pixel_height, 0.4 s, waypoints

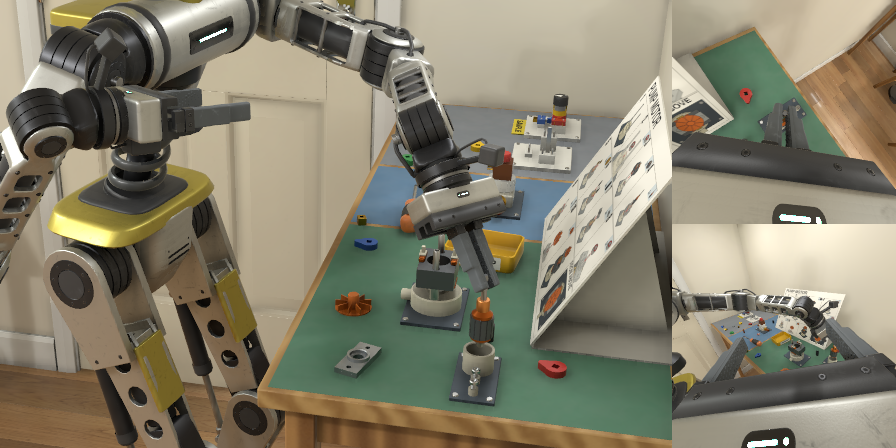R -138 405 1211, 83 7 55, 55 -14 -82, 110. L 190 621 1188, 35 76 -56, -85 0 -53, 7. Base. Camera 753, 0 42 91, 100 -1 0

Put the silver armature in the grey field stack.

R214103349 L477219200500500500493 B500500500
